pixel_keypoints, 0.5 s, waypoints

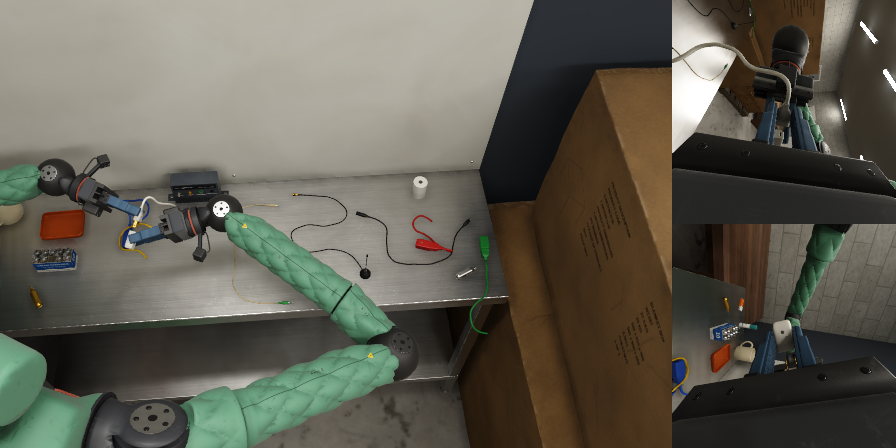R -458 36 1566, -95 29 -7, 2 -19 -98, 24. L -461 -28 1576, 92 39 -6, 1 -18 -98, 20. Camera 1624, 2 -53 -85

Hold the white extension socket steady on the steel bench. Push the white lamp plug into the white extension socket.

R350499500302523493299520508 L254451500300479507301482494
